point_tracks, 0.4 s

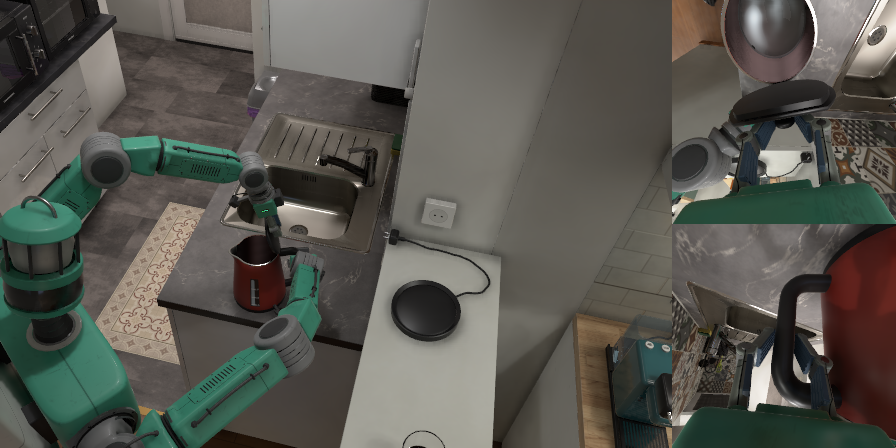R -102 109 1769, -13 -1 99, -99 5 -13, 24. L -160 11 1654, 22 65 72, -13 -71 69, 22. Base. Camera 1480, 5 -70 -72
0: (303.0, 264.0, 1.650)
1: (307.5, 260.2, 1.772)
2: (292.4, 261.1, 1.767)
10: (262.3, 196.9, 1.568)
11: (275.4, 221.6, 1.669)
12: (276.4, 232.9, 1.640)
base: (0.000, 0.000, 0.000)

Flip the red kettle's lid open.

0: (303.1, 264.0, 1.650)
1: (303.5, 260.5, 1.770)
2: (296.4, 261.0, 1.768)
10: (269.4, 196.5, 1.568)
11: (280.9, 224.3, 1.663)
12: (281.5, 229.7, 1.649)
